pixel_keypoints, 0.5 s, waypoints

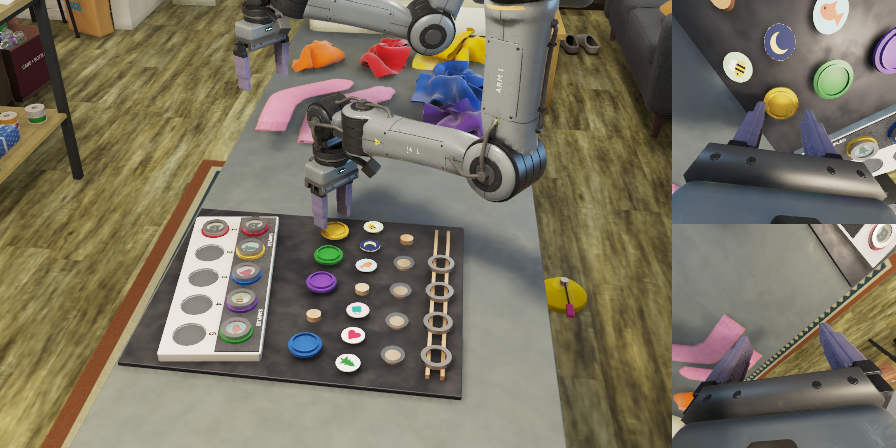R -151 -308 1580, 1 83 56, -69 41 -60, 94. L -7 -18 1462, 1 83 56, -71 39 -58, 51. Base. Camera 859, -1 -83 -56

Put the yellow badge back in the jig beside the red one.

R423195500447267500407291500 L498411504485502504511481504 B500500500
